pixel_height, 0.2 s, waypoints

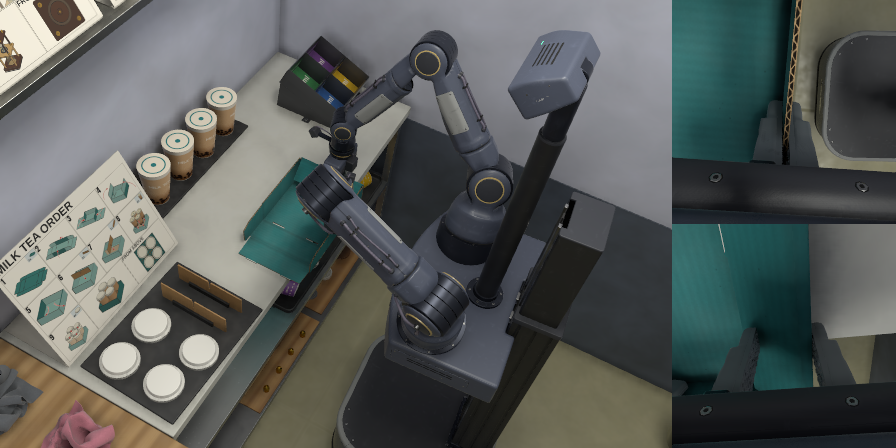R 137 1513 1389, 0 100 1, 47 -1 88, 40. L 141 1544 1246, 11 97 24, 88 2 -47, 2. Base. Camera 1564, 7 77 63, 100 -9 0

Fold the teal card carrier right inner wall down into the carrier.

R336183043500500500499 L337229020500500500498 B500500500
